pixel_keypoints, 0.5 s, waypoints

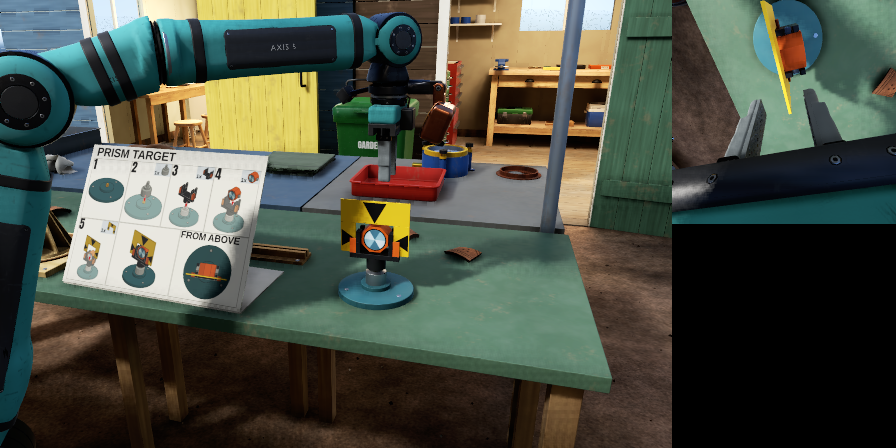R 92 -95 952, 1 94 34, 29 -33 90, 40. Base. Camera 484, -1 -94 -34

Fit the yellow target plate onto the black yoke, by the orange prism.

R552286487547395487553385487 B500500500
